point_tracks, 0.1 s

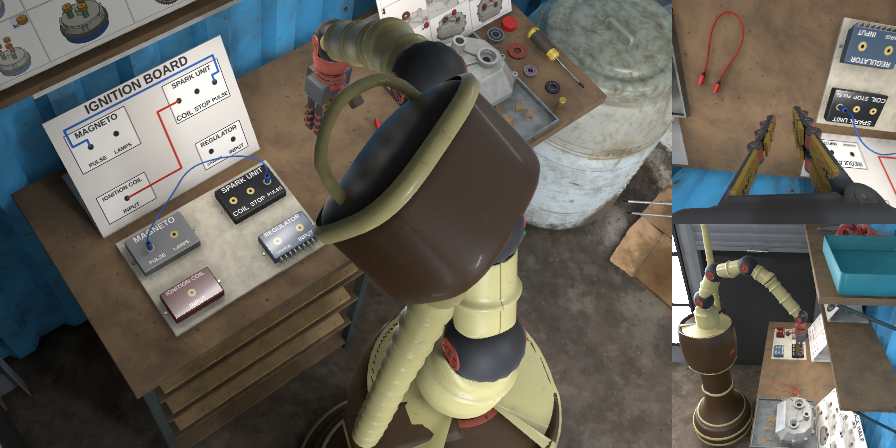R -34 -231 1761, -11 44 89, -69 61 -39, 28. Base. Camera 1619, 8 -46 -89
0: (325.5, 87.7, 1.654)
1: (327.4, 113.4, 1.770)
2: (312.5, 125.4, 1.752)
base: (0.000, 0.000, 0.000)

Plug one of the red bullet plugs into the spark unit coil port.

0: (345.3, 82.6, 1.691)
1: (347.6, 108.8, 1.807)
2: (330.5, 117.8, 1.792)
